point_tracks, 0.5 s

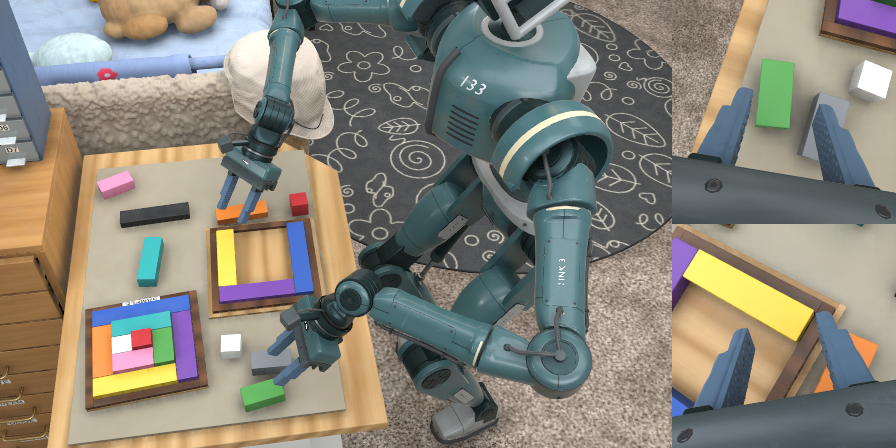R -205 -27 1451, -41 87 27, -76 -49 43, 48. L -95 232 1203, -63 61 48, -23 -73 64, 47. Base. Camera 1163, 0 -66 -75
0: (255.0, 155.6, 1.418)
1: (244.4, 217.8, 1.437)
2: (220.6, 201.3, 1.466)
10: (322.6, 323.4, 1.146)
11: (274.3, 346.1, 1.225)
12: (281.6, 380.8, 1.182)
base: (0.000, 0.000, 0.000)

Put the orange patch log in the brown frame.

0: (267.1, 151.7, 1.435)
1: (242.9, 207.6, 1.464)
2: (230.8, 185.8, 1.504)
10: (322.5, 323.6, 1.146)
11: (274.3, 346.3, 1.225)
12: (281.5, 381.0, 1.182)
